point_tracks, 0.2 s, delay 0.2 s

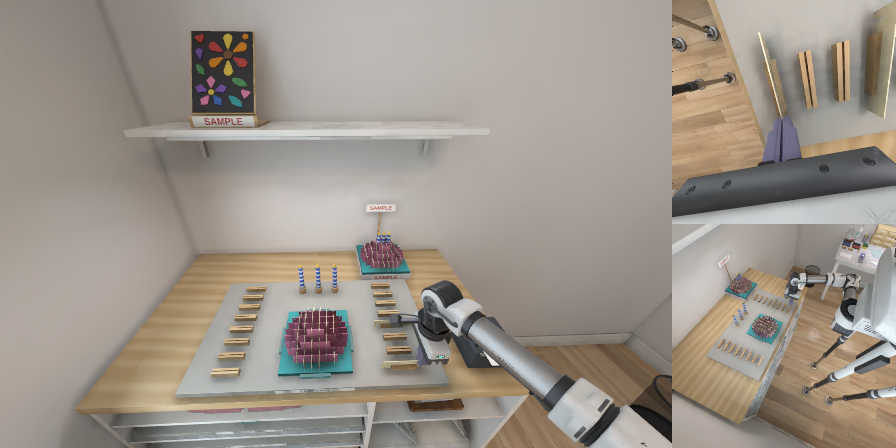R 226 356 591, -1 87 49, -4 -49 87, 1. Base. Camera 654, 0 -87 -49
0: (430.3, 328.7, 0.533)
1: (422.2, 362.0, 0.582)
2: (419.2, 354.1, 0.600)
base: (0.000, 0.000, 0.000)

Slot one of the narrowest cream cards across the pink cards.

0: (431.1, 326.2, 0.529)
1: (422.8, 360.0, 0.578)
2: (419.9, 352.1, 0.596)
